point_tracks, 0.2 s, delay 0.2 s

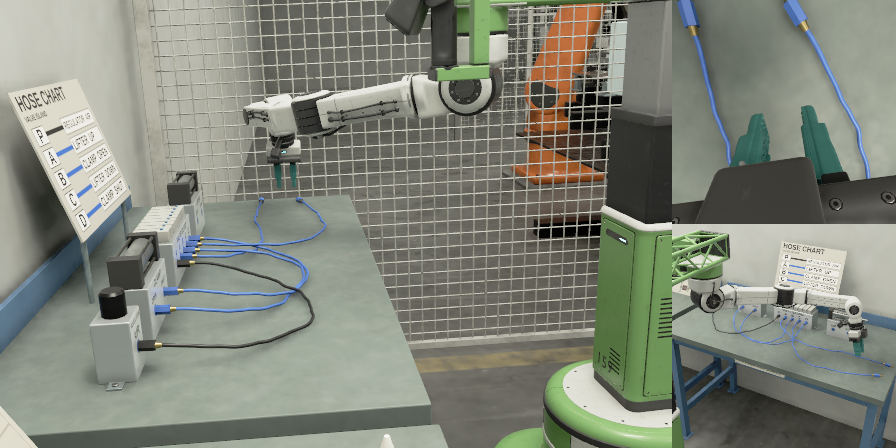R -144 -122 1997, 4 86 51, 100 -5 0, 32. Base. Camera 503, -4 -96 -27
0: (282.2, 143.2, 1.936)
1: (276.8, 181.6, 1.997)
2: (294.5, 180.6, 1.997)
base: (0.000, 0.000, 0.000)

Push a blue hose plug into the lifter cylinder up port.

0: (282.2, 143.2, 1.935)
1: (276.7, 181.5, 1.997)
2: (294.4, 180.6, 1.997)
base: (0.007, -0.010, -0.001)
